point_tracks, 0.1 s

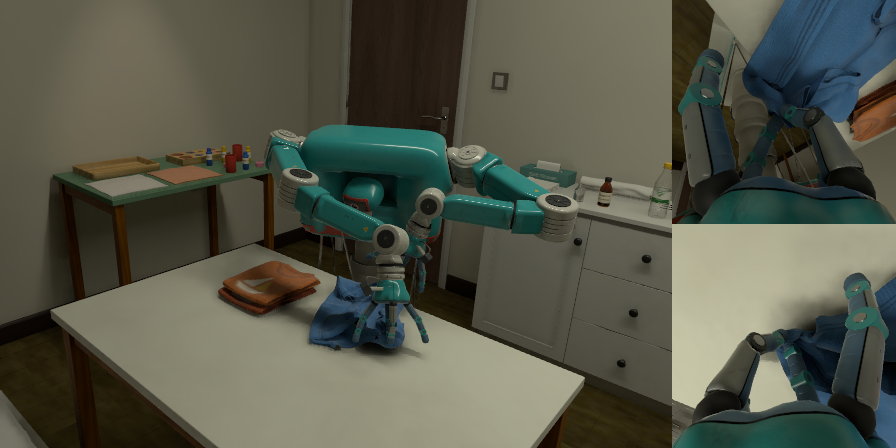R 119 248 1167, -2 99 -13, -5 12 99, 0, tips 0 -3 123, 75 0 122, 0 6 128, -75 0 122. L 156 131 1405, -36 85 37, -45 19 -87, 0, tips 0 4 123, 76 0 121, 0 -8 121, -85 0 118. Base. Camera 655, 3 -94 -33
0: (389.8, 281.7, 1.182)
1: (390.3, 337.7, 1.157)
2: (388.9, 336.9, 1.177)
3: (0.000, -0.003, 0.123)
4: (0.075, 0.000, 0.122)
5: (0.000, 0.006, 0.128)
6: (-0.075, 0.000, 0.122)
10: (414.0, 234.3, 1.360)
11: (393.4, 274.1, 1.397)
12: (396.1, 272.0, 1.414)
13: (0.000, 0.004, 0.123)
14: (0.076, 0.000, 0.121)
15: (0.000, -0.008, 0.121)
16: (-0.085, 0.000, 0.118)
base: (0.000, 0.000, 0.000)

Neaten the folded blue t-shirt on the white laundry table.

0: (389.8, 281.9, 1.182)
1: (390.3, 337.8, 1.157)
2: (388.9, 337.0, 1.177)
3: (0.000, 0.018, 0.108)
4: (0.076, 0.000, 0.121)
5: (0.000, -0.031, 0.101)
6: (-0.076, 0.000, 0.122)
13: (0.000, -0.018, 0.106)
14: (0.075, 0.000, 0.122)
15: (0.000, 0.019, 0.100)
16: (-0.086, 0.000, 0.117)
